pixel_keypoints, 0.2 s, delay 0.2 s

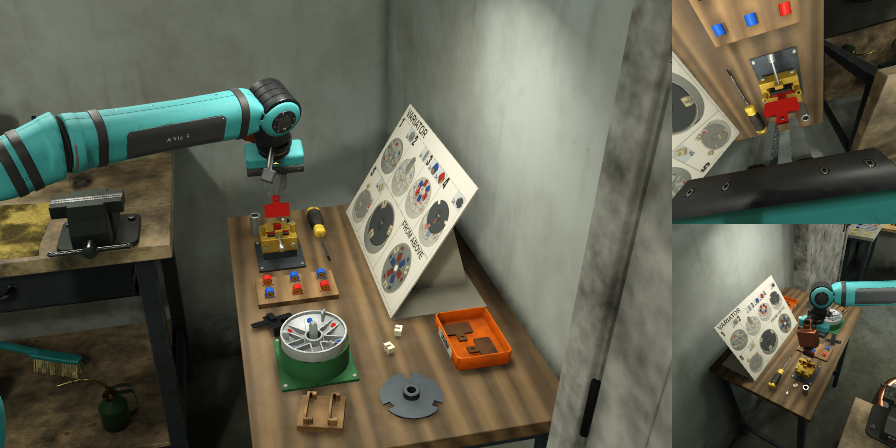R -124 -67 1421, -4 64 77, -98 10 -14, 15. Camera 826, -2 -86 -51

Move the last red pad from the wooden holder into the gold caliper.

R439414518445474517436475518
